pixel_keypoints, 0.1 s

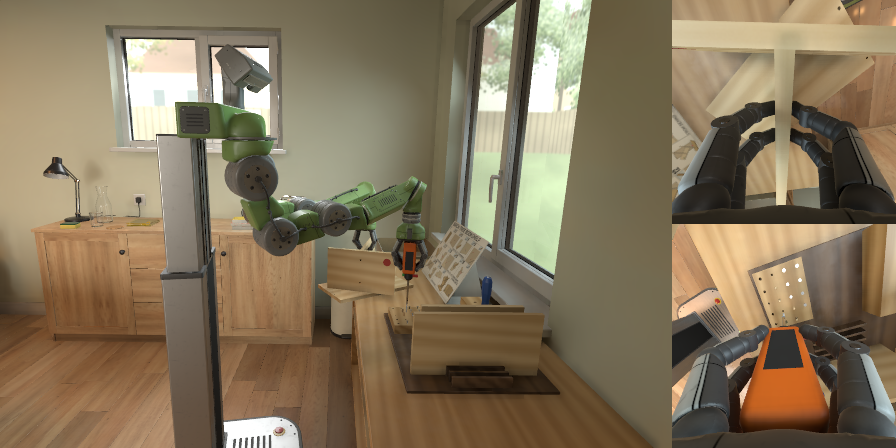R 246 139 1301, -1 98 20, 97 6 -25, 32, tips 19 -24 146, 18 24 146, -18 26 146, -18 -25 145. L 127 112 1701, 0 98 21, -96 -5 26, 7, tips 19 11 145, 18 -13 145, -18 -13 145, -18 11 145. Base. Camera 1362, 1 -98 -20

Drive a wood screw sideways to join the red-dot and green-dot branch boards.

R574507501567558500577560503t499535483i503450468m503448466r503550467 L528504503526543501529544503t500466477i500547463m500547463r500453462 B500500500
